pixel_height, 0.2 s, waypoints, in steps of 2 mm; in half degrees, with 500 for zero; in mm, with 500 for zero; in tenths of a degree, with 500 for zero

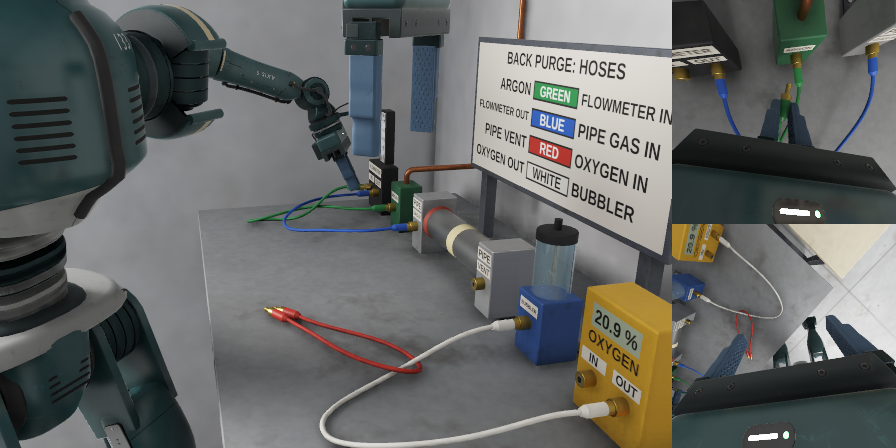R 50 87 528, 0 100 0, -46 0 -89, 110. L 36 340 1335, 42 90 -6, -13 -1 -99, 13. Base. Camera 1288, 0 31 95, 100 0 0

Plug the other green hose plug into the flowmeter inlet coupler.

R396126601 L343176475500487500487 B500500500
